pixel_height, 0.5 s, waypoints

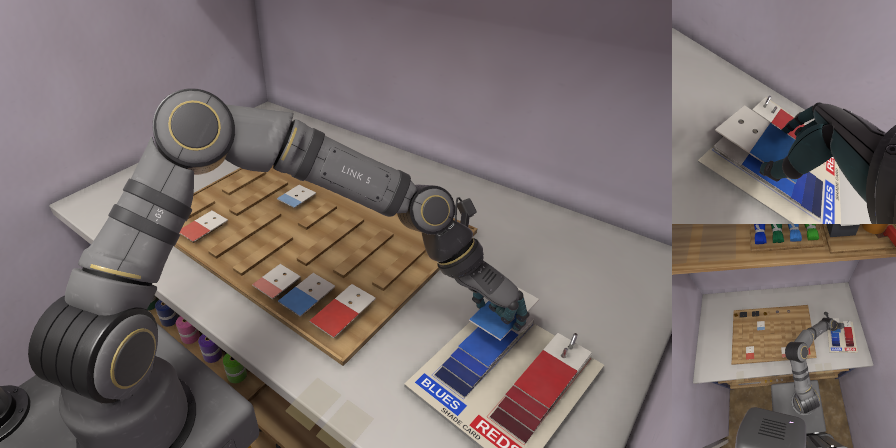R 224 580 506, 20 96 17, 69 -1 -72, 33, tips 13 8 105, 13 69 105, 6 38 53. Base. Camera 651, -2 62 79, 100 4 0

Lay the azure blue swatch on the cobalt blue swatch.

R497317063500500500485t501516498i501485498m500500500 B500500500
